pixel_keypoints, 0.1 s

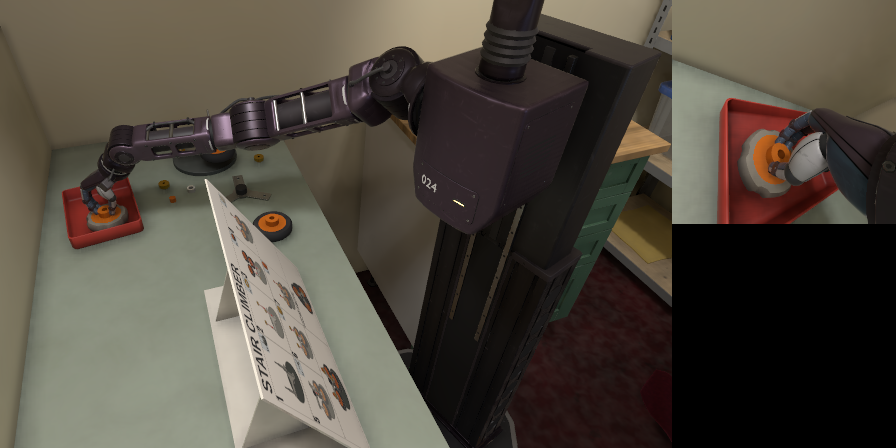R -519 -32 1102, -2 76 65, -97 -18 18, 21, tips 12 22 104, 20 56 105, 5 56 105, -8 36 47, -19 36 43. Base. Camera 746, 2 -76 -65

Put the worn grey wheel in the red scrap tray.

R253410499278479499260474500t500498500i501501500m499501500r500499500l500500500 B500500500
